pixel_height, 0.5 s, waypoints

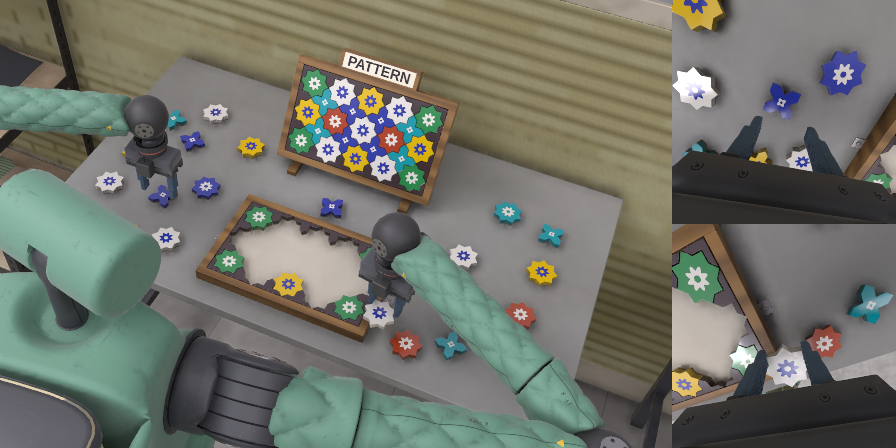R 157 1315 917, 0 100 0, 84 0 -54, 46. L -331 1321 1215, 0 100 0, 93 0 -36, 59. Base. Camera 1384, 3 76 65, 100 -4 0

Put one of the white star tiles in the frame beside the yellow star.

R333282057500485500491 L119168050501498500500 B500500500
